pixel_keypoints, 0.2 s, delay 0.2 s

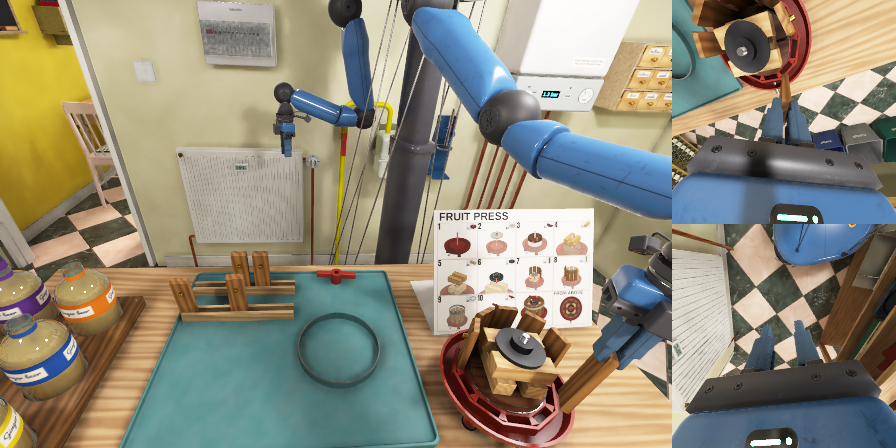R -200 -289 1265, -5 85 53, 41 50 -76, 30. L 382 179 435, -16 84 52, 85 38 -35, 11. Base. Camera 617, 5 -85 -53

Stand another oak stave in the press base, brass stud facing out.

R449347500 L807596657764684640750675627 B500500500
